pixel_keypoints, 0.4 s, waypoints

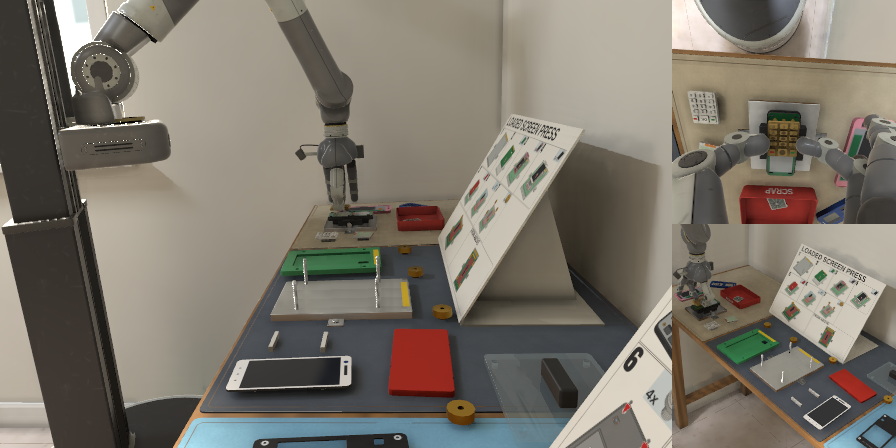R 11 -44 1272, 6 97 25, 8 -26 96, 31, tips 0 -29 158, 30 108 169, 0 25 160, -30 108 169. Camera 326, -6 -97 -25

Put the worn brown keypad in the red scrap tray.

R501395498503468503504463492t500504499i500489507m500494498r500489506
